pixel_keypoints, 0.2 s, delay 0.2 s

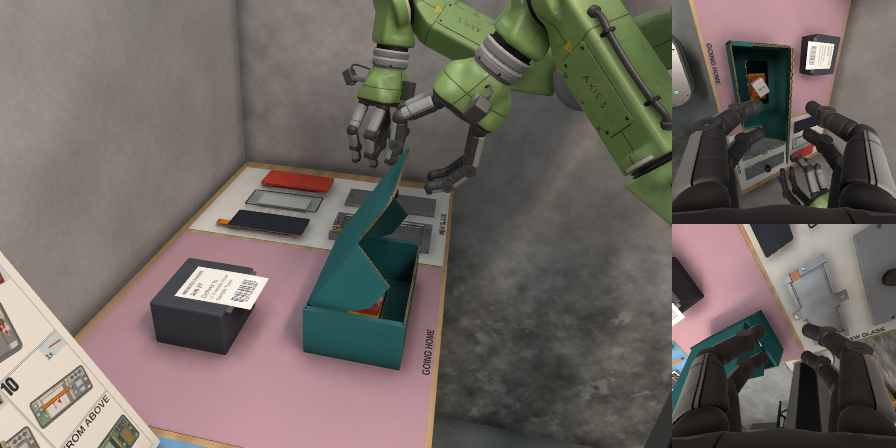R 68 -120 924, -13 93 35, 61 -20 76, 40, tips 18 -28 147, 18 28 146, -18 29 147, -18 -28 147. L 103 -77 686, -52 67 52, -82 -57 -9, 46, tips 18 31 146, 18 -31 146, -18 -31 146, -18 32 146. Base. Camera 1342, 3 -87 -50

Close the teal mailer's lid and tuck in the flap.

R538309481515419472540408496t500486500i500514500m500514500r500486500 L630302504554395505589431503t500496500i500505500m500504500r500496500 B500500500
